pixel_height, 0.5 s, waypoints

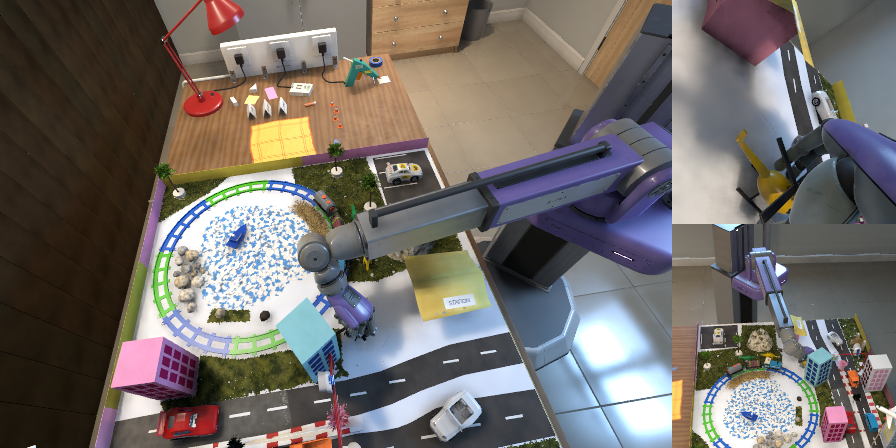R -7 775 248, -14 96 -25, 88 0 -48, 46, tips 15 14 122, 24 76 123, 6 75 123, -8 32 78, -18 32 71. Camera 804, -5 82 58, 100 6 0

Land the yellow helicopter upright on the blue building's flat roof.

R353325029500501500485t500508500i500492500m500492500r500500499l501501500
